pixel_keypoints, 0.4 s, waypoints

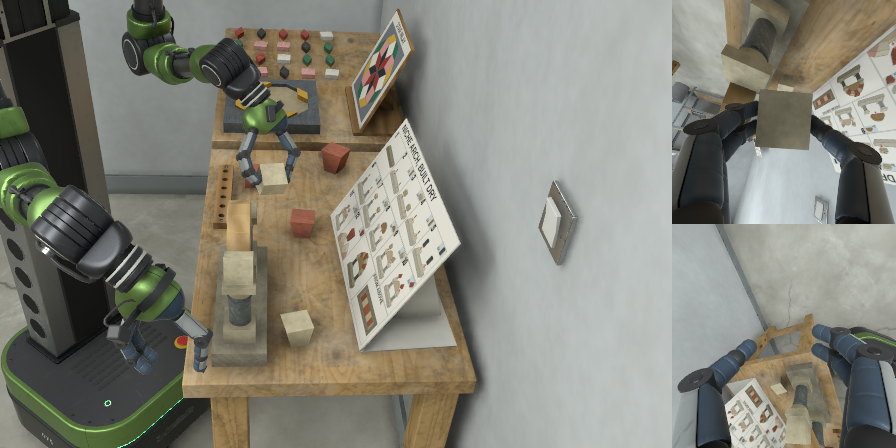R -224 188 958, 14 84 53, -97 -1 25, 61, tips 0 -39 145, 12 38 146, -12 38 146. L -127 -93 1367, 11 99 -4, 90 -8 42, 45, tips 0 31 145, 12 -31 147, -12 -31 147. Base. Camera 1772, 7 -78 -62

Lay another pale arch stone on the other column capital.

R313601500366706499310700500t500500500i500500500m500500500 L406356504419444483393444499t500485496i500513497m500513497 B500500500
